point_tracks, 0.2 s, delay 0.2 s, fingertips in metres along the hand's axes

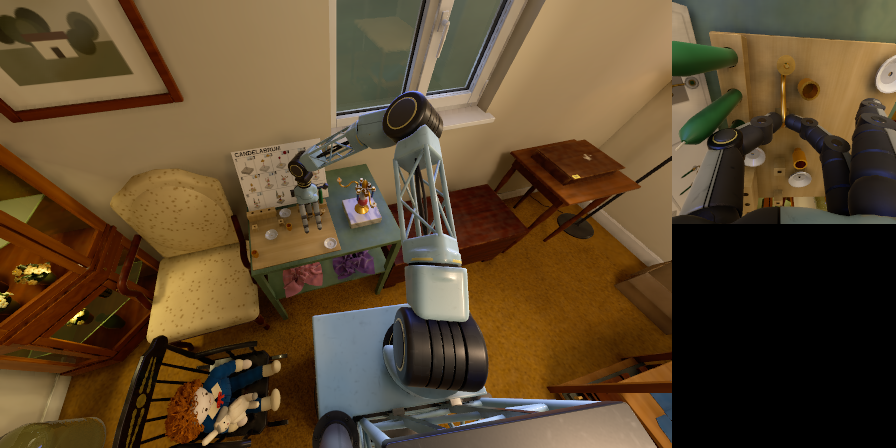R -131 -61 1140, 1 61 79, 26 76 -60, 1, tips 0 -14 175, 30 106 172, 0 10 177, -30 112 167. Base. Head -7 54. Camera 1741, 0 -58 -81
0: (305.0, 192.5, 1.046)
1: (307.3, 208.8, 1.147)
2: (308.1, 212.0, 1.134)
3 thumb: (0.000, -0.014, 0.175)
4 index: (0.030, 0.106, 0.172)
5 middle: (0.000, 0.010, 0.177)
6 ring: (-0.030, 0.112, 0.167)
base: (0.000, 0.000, 0.000)
head: (-0.128, 0.951)

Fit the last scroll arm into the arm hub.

0: (304.9, 190.7, 1.036)
1: (307.3, 207.3, 1.137)
2: (308.1, 210.4, 1.125)
3 thumb: (0.000, 0.006, 0.166)
4 index: (0.030, 0.108, 0.170)
5 middle: (0.000, -0.018, 0.161)
6 ring: (-0.030, 0.099, 0.175)
